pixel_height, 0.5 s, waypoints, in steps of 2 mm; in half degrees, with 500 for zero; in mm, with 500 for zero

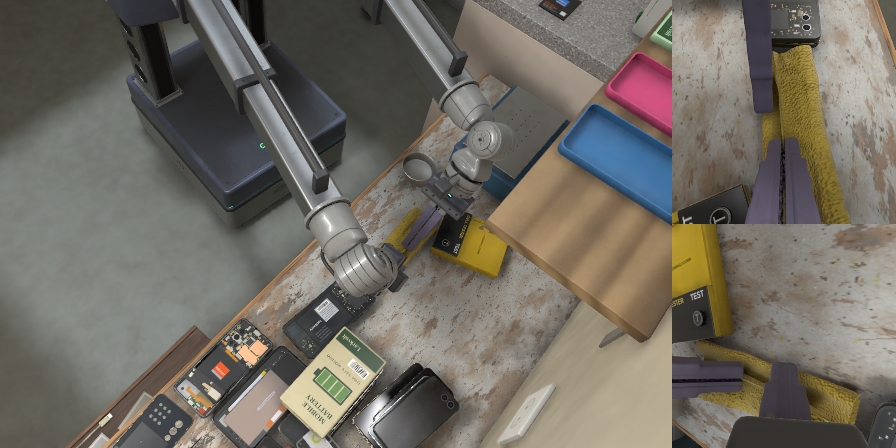R 184 963 419, 39 84 38, -55 54 -64, 0. L 209 955 470, -43 81 -40, -74 -7 67, 2. Camera 1740, 7 88 47, 100 -7 0

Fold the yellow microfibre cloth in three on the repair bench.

R397268389500500500500 L409244390506501499499
